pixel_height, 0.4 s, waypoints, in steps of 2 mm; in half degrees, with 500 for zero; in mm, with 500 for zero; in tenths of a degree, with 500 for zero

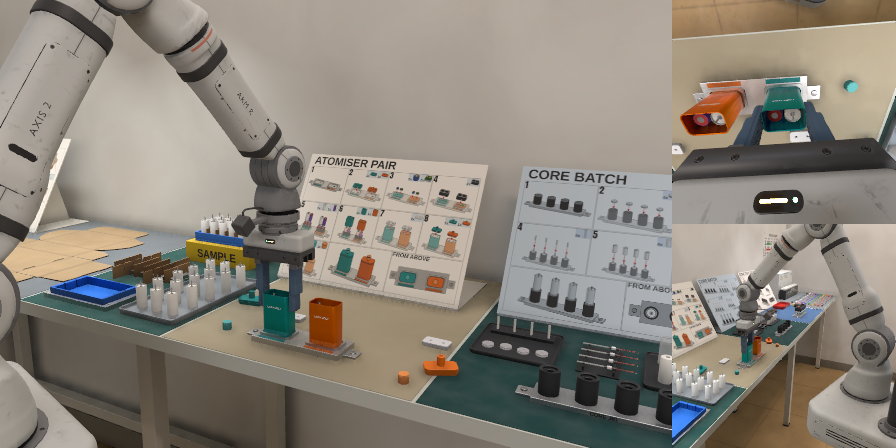R -93 340 950, 0 100 0, -89 0 46, 49. Base. Camera 1208, 0 21 98, 100 0 0

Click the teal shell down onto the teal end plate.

R278298435500500500494
